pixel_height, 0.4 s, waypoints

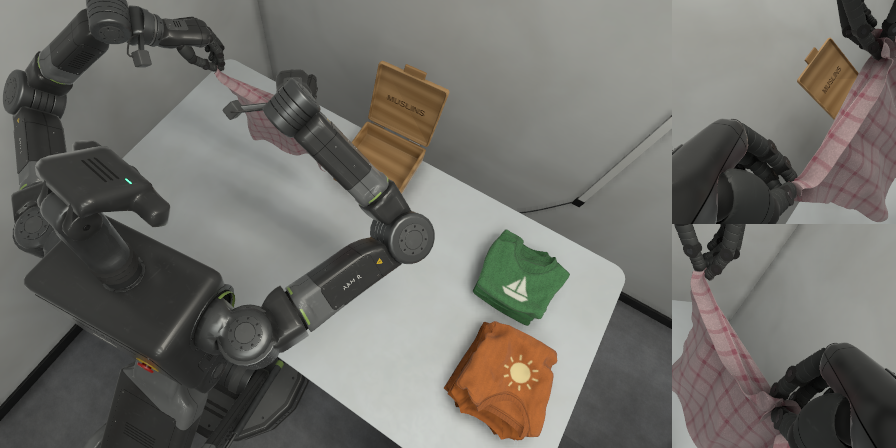R -101 702 581, -1 98 20, -7 -20 98, 0, tips 17 48 121, 27 56 126, 4 54 125, -13 49 122, -28 51 110. L -282 699 695, 19 98 9, -88 20 -42, 0, tips 16 -48 121, 21 -61 126, 4 -53 124, -12 -52 121, -28 -54 109. Base. Camera 1072, -1 91 41, 100 1 0

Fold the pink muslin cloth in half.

R292108369499500500500t502520489i493481492m500493496r500500500l500500500 L211065372500499501500t503479488i499520492m501505498r500500500l500500500 B500500500
